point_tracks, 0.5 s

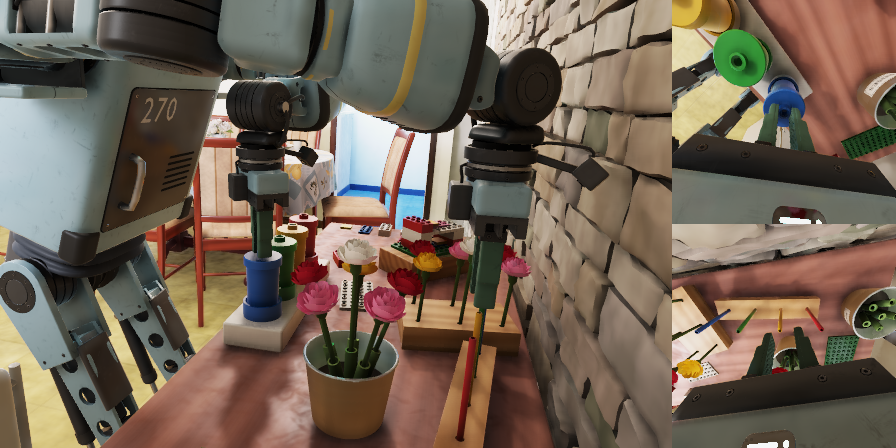R 157 70 515, -4 97 25, -16 25 -96, 28. L -112 35 731, -3 96 27, 43 25 -87, 16. Base. Camera 381, 4 -96 -26
0: (495.9, 177.4, 0.485)
1: (478.8, 280.4, 0.539)
2: (484.7, 297.3, 0.492)
10: (259.7, 167.3, 0.699)
11: (264.6, 249.5, 0.716)
12: (257.4, 242.5, 0.747)
base: (0.000, 0.000, 0.000)

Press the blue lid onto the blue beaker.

0: (493.6, 191.0, 0.495)
1: (477.2, 290.8, 0.548)
2: (482.8, 308.4, 0.502)
10: (259.8, 167.3, 0.699)
11: (265.6, 250.8, 0.710)
12: (255.8, 241.1, 0.753)
